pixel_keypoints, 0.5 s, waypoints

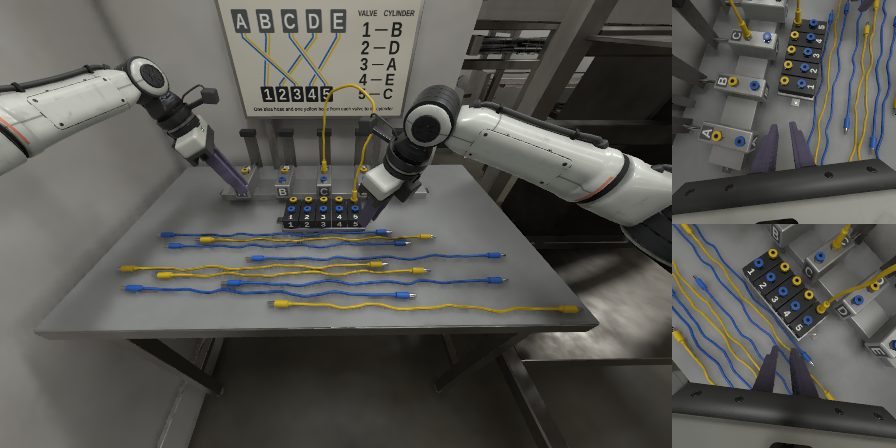R 75 -15 517, -21 50 84, 74 -49 47, 21. L -245 -99 580, 36 57 74, 35 65 -67, 21. Base. Head 0 43. Camera 441, 0 -73 -68

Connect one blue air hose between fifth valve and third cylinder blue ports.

R550435527538510481543493497 L351398477371472469375457473 B500500500
